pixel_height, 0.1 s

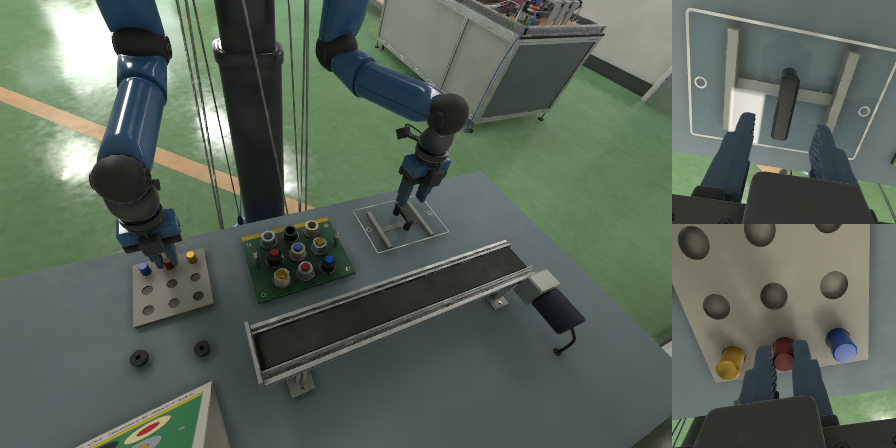R -293 577 354, 0 100 0, -92 0 -39, 17. L 244 503 523, 0 100 1, -92 1 -39, 46. Base. Camera 614, 9 76 64, 99 -12 0

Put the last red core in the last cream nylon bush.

R165255049500500500483 B500500500
